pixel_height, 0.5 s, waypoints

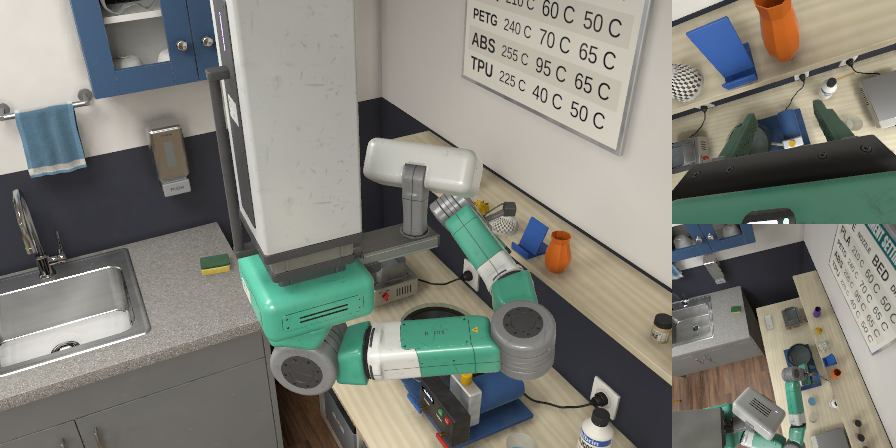R 341 837 1182, 60 78 20, 32 0 -95, 78. Base. Camera 1344, -2 52 85, 100 5 0

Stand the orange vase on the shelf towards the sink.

R534238572503501489500
